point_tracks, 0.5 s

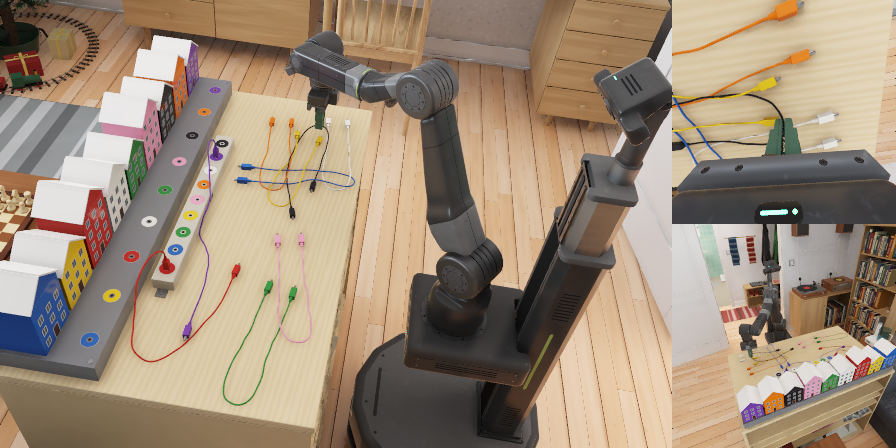R -44 -271 1770, -7 71 70, 26 -66 70, 2. Base. Camera 1962, 7 -71 -70
0: (321.1, 84.3, 1.686)
1: (317.5, 124.8, 1.762)
2: (319.7, 120.4, 1.777)
base: (0.000, 0.000, 0.000)

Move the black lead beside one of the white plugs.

0: (325.3, 88.7, 1.719)
1: (321.5, 127.9, 1.797)
2: (323.4, 123.8, 1.811)
